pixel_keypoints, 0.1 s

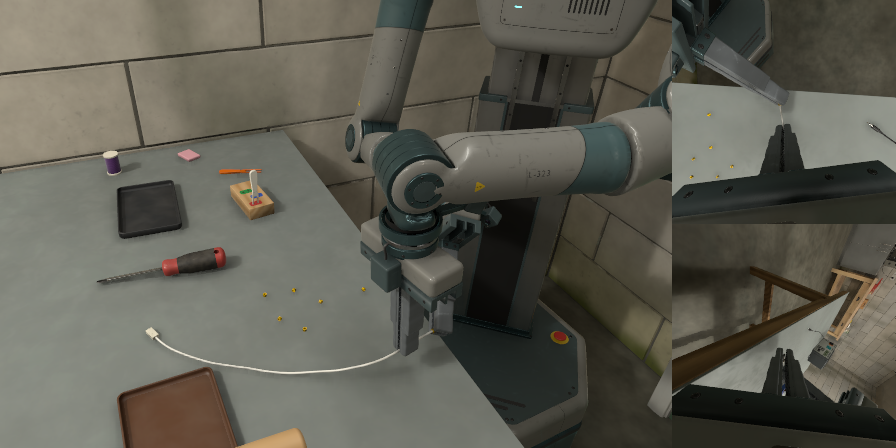R 143 138 761, -13 89 -43, 28 -39 -88, 6. L 91 153 726, 5 80 60, 56 47 -68, 3. Camera 583, 1 -83 -56

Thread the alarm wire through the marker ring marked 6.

R607530500598653503608645497 L579567508582678505569659509
